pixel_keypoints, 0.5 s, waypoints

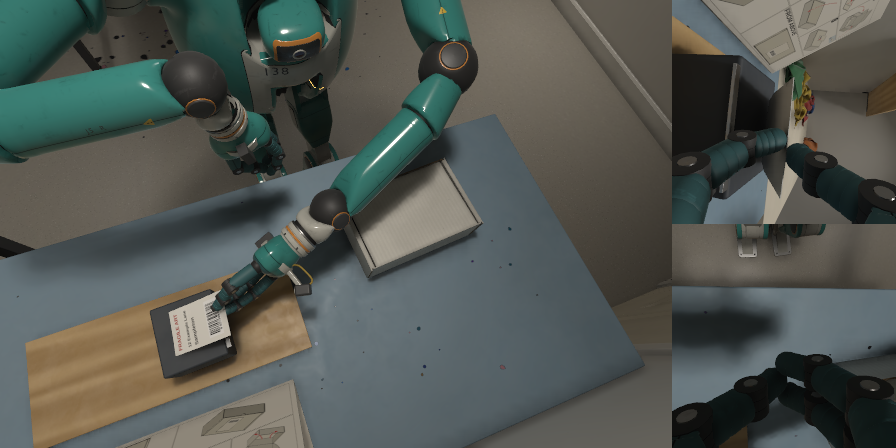R -125 -104 644, 16 24 96, 90 -43 -4, 0, tips 0 -7 145, 12 3 146, -12 3 146. L -186 130 595, -76 65 -3, -15 -22 -96, 17, tips 0 10 146, 12 -7 145, -12 -43 153. Base. Camera 742, 4 -34 -94

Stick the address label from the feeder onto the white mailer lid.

R401363500t500502500i500498500m500499499 L453538502394609506402609498i500501501m500506500 B500500500
